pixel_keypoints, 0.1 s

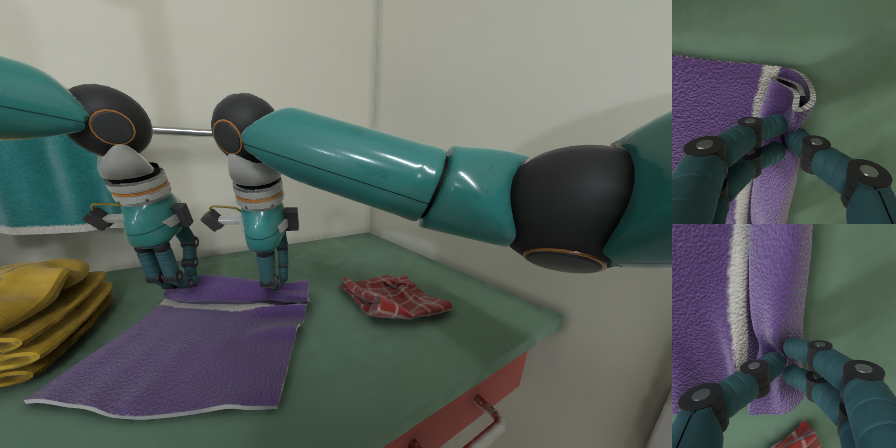R -102 90 383, -2 82 57, -8 -57 82, 0, tips 0 -8 146, 12 8 148, -12 6 147. L -247 85 376, -1 83 56, -7 -56 83, 0, tips 0 10 147, 12 -6 147, -12 -6 146. Base. Head -14 14. Camera 1088, 0 -97 -24

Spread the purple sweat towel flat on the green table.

R428489508438584507440571507t500513493i500488494m500490495 L321484509354569508348582508t500486493i500509496m500509496 B497499501
